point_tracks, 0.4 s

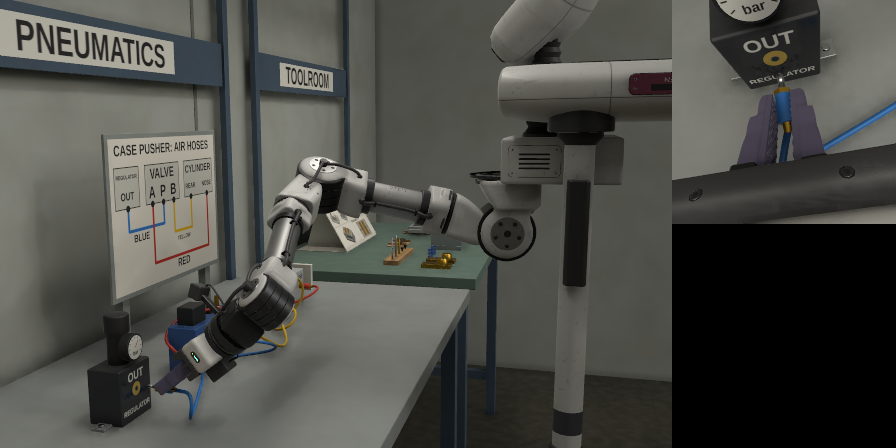R -265 251 1144, -73 60 32, 31 -13 94, 13. Base. Camera 468, -1 -99 -14
0: (218.3, 340.3, 1.105)
1: (161.1, 385.9, 1.128)
2: (171.9, 379.0, 1.159)
base: (0.000, 0.000, 0.000)

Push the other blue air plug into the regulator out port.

0: (215.1, 341.4, 1.107)
1: (160.1, 385.8, 1.136)
2: (166.8, 381.5, 1.155)
